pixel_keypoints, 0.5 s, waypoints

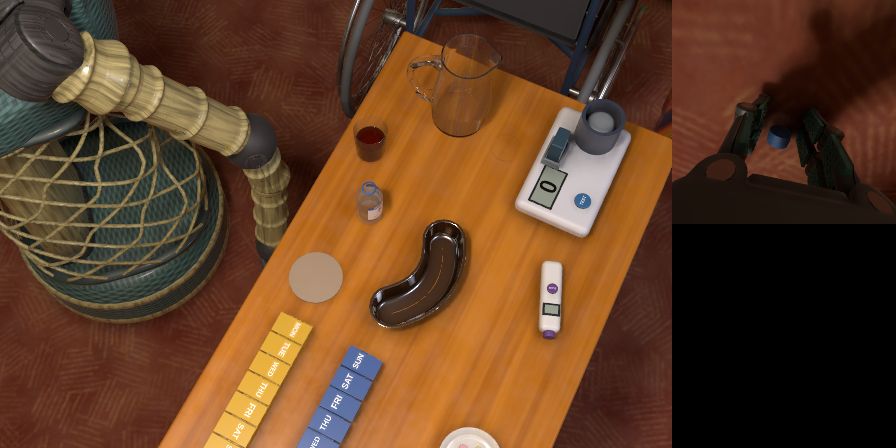R -152 151 2539, 3 42 91, 94 -33 12, 47. Camera 2389, -4 -41 -91

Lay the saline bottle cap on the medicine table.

R441559500437586500452578499
